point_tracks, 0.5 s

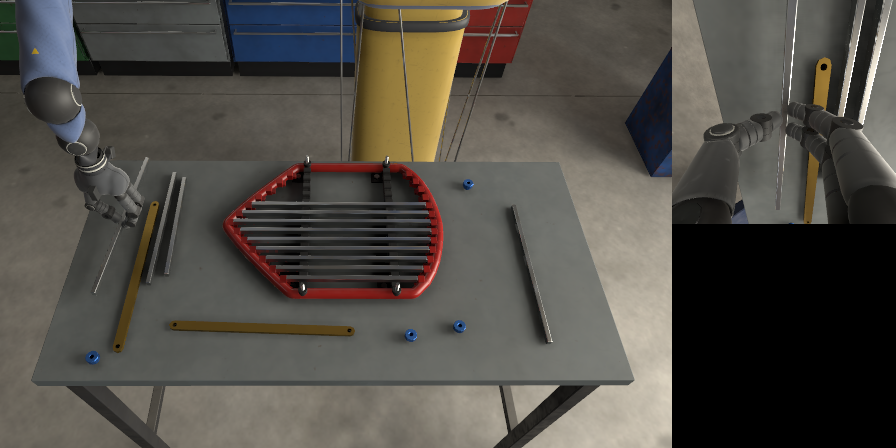R -507 -17 1224, -2 59 81, 100 7 -3, 4, tips 0 -13 176, 15 13 177, -15 13 177. Base. Camera 1881, 1 -59 -81
0: (102.6, 182.6, 1.127)
1: (115.4, 215.3, 1.224)
2: (125.2, 216.0, 1.224)
3: (0.000, -0.013, 0.176)
4: (0.015, 0.013, 0.177)
5: (-0.015, 0.013, 0.177)
base: (0.000, 0.000, 0.000)

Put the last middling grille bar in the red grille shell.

0: (129.8, 159.6, 1.083)
1: (140.6, 196.2, 1.179)
2: (149.6, 195.3, 1.181)
3: (0.000, 0.013, 0.162)
4: (0.015, -0.009, 0.168)
5: (-0.015, -0.009, 0.168)
